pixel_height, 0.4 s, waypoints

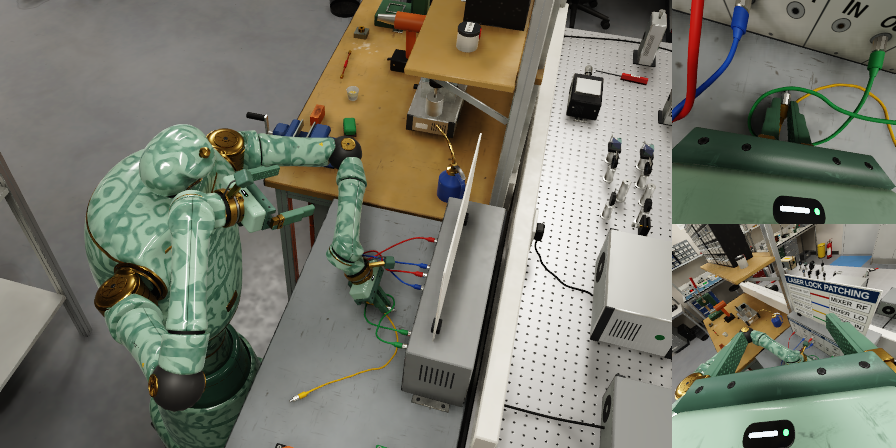R -101 910 900, 76 29 58, 58 8 -81, 110. L 105 1451 1011, 49 85 -17, -30 -2 -95, 12. Base. Camera 1475, -1 75 67, 100 1 0

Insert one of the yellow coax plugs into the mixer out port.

R289190565 L399304033500500500488 B500500500
